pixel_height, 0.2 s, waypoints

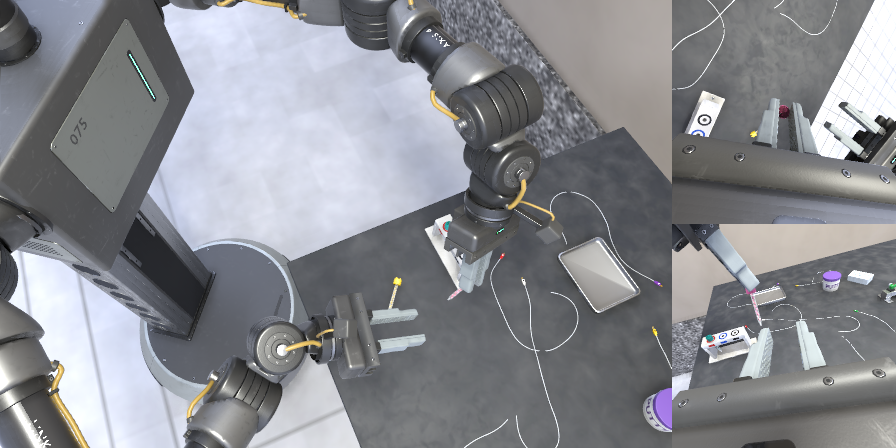R 69 774 206, 93 31 18, 21 -7 -97, 30. L 162 754 273, -8 88 -46, -74 -36 -57, 13. Camera 969, -5 90 44, 100 6 0

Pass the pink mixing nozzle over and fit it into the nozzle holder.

R406345192495497525500 L473245184507512470487
